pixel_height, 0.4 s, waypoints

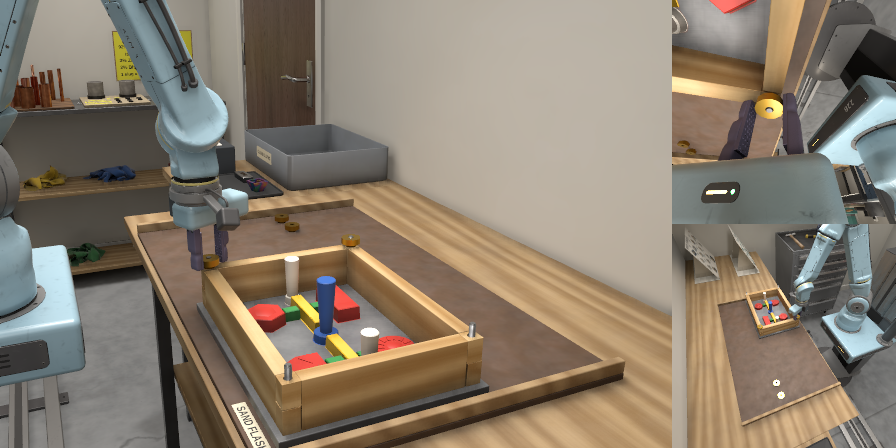R -188 346 866, 0 100 0, -65 0 -76, 32. Base. Camera 445, 0 32 95, 100 -1 0

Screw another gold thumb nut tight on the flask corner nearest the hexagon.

R199259099500500500468 B500499500
